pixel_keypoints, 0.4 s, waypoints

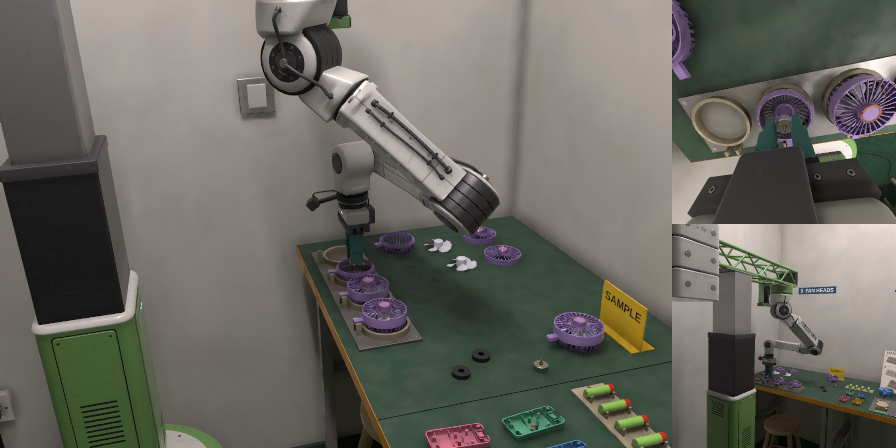R 43 71 1436, 5 93 38, 23 36 -91, 23. Base. Camera 672, -4 -93 -38

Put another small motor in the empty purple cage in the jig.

R516477502516546500520555504 B500500500
